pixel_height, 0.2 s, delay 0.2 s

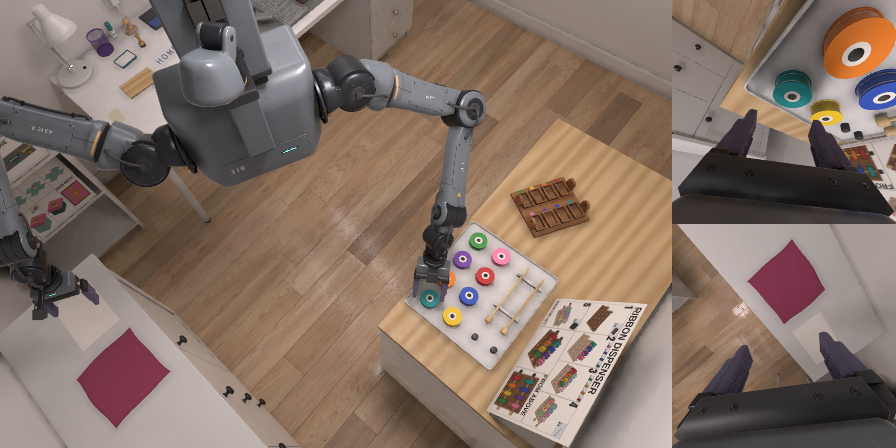R -797 1122 335, -5 99 -16, -94 -11 -33, 94. L 162 1393 419, -9 84 -54, 98 -1 -19, 73. Base. Camera 1472, -8 90 43, 100 9 0

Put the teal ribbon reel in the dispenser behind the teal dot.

R074304350 L430289071497498502500 B500500500
